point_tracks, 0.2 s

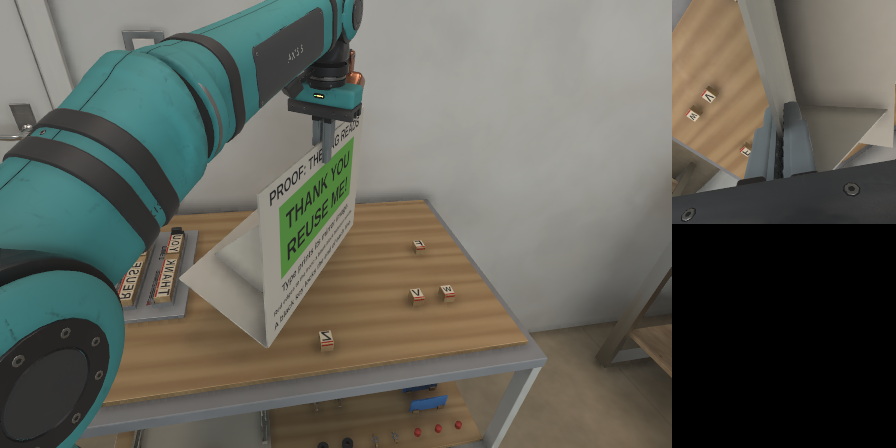R -23 -121 687, -5 83 56, -93 -25 28, 3. Camera 631, 5 -83 -56
0: (324.6, 82.4, 0.620)
1: (328.0, 154.8, 0.683)
2: (315.9, 152.1, 0.690)

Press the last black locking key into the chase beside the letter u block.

0: (329.1, 71.2, 0.635)
1: (330.7, 143.3, 0.697)
2: (321.9, 140.2, 0.707)
